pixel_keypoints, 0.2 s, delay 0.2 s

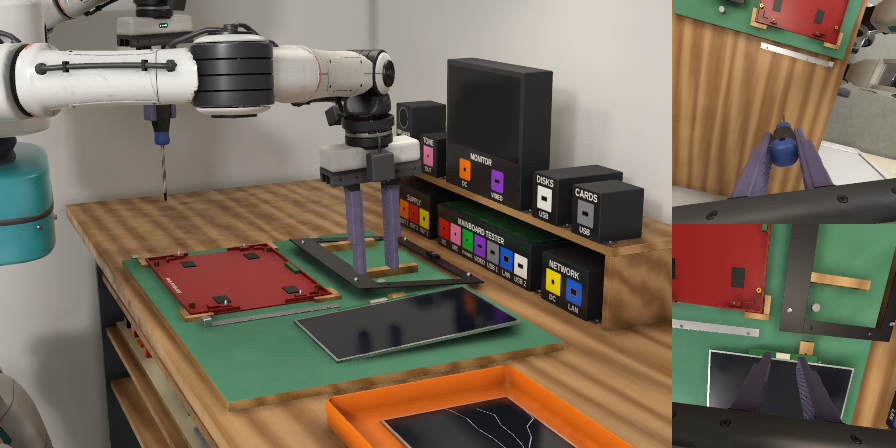R 55 51 1417, 6 96 27, 93 -15 33, 36. L -310 -197 1817, 1 97 25, -70 19 -69, 31. Base. Camera 489, -2 -97 -25

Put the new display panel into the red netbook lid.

R534429501520559502557549502 L321229500320333505329331494 B500500500
